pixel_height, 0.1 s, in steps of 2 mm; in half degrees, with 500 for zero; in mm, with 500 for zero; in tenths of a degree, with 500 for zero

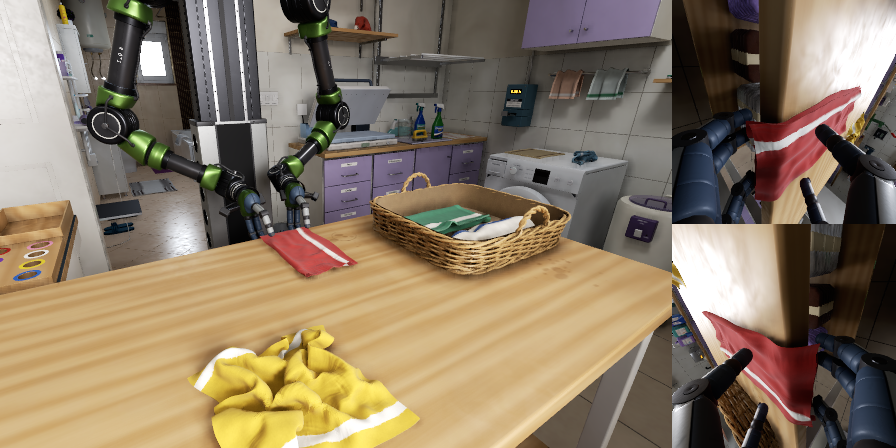R -190 384 880, 49 70 -52, -37 70 60, 69, tips 0 -44 146, 12 42 146, -12 42 146. L -98 383 938, 25 70 -66, 37 -70 -60, 69, tips 0 44 146, 12 -42 147, -12 -42 147. Base. Camera 1263, 0 36 93, 100 0 0

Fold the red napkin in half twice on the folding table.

R266235442500500500501t500500500i500500500m500500500 L301227443500500500501t500500500i500500500m500500500 B500500500
